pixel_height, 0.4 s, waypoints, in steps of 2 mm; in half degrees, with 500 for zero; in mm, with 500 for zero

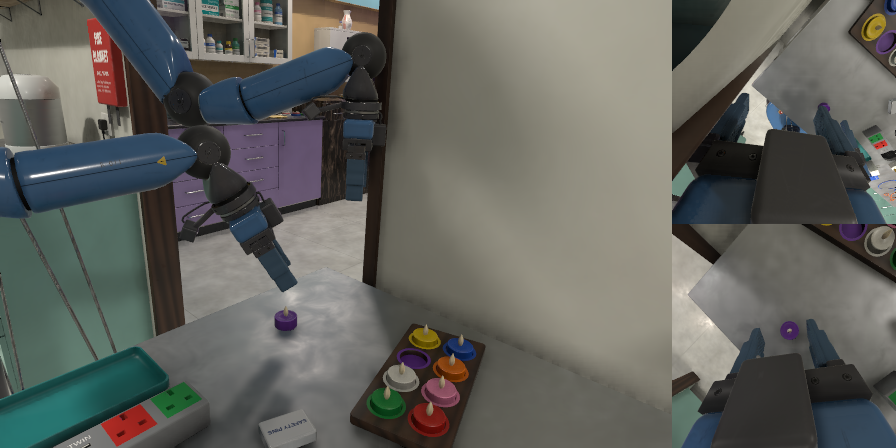R -75 301 633, 49 87 12, 24 0 -97, 62. L 45 190 771, 0 100 0, -12 0 -99, 94. Camera 1197, 1 32 95, 100 -4 0

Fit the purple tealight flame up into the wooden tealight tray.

R282290431 L355204486
